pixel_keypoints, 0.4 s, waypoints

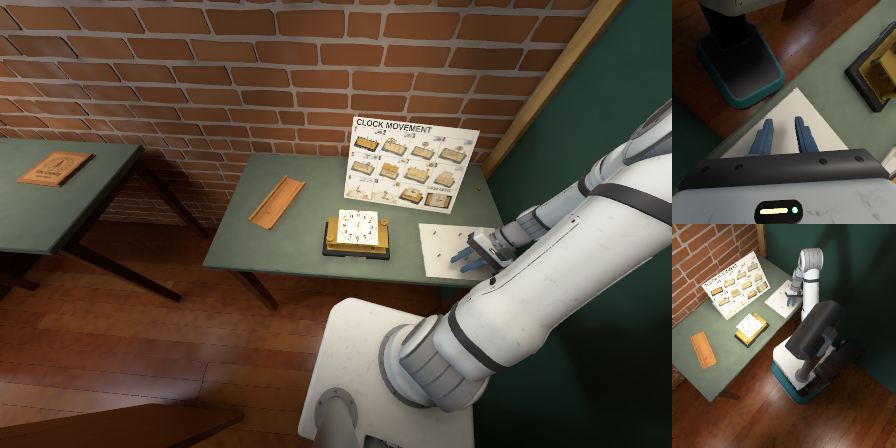R 380 123 689, -49 56 67, -69 -71 10, 30. Base. Camera 708, 0 -55 -83

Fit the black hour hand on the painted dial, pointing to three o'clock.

R680529462653563492639556477
